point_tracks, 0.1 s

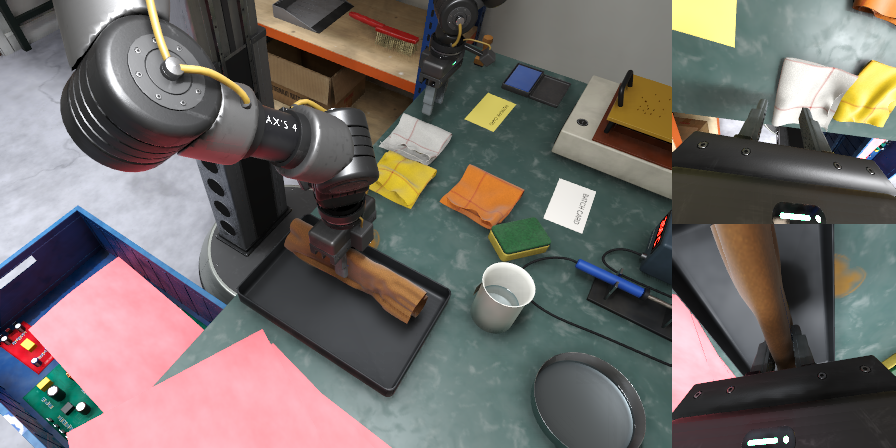R 19 65 785, 8 66 75, 59 -63 50, 22. L 216 -268 1048, -5 65 76, -57 60 -56, 45. Base. Camera 741, 0 -61 -79
0: (341.4, 213.5, 0.695)
1: (338.8, 270.8, 0.774)
2: (353.5, 253.7, 0.795)
10: (444.1, 51.9, 0.958)
11: (425.4, 109.0, 1.030)
12: (438.7, 95.4, 1.066)
base: (0.000, 0.000, 0.000)

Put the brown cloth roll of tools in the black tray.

0: (336.1, 221.1, 0.692)
1: (334.6, 277.1, 0.772)
2: (348.3, 261.4, 0.791)
10: (444.1, 51.9, 0.958)
11: (425.4, 108.9, 1.030)
12: (438.7, 95.4, 1.067)
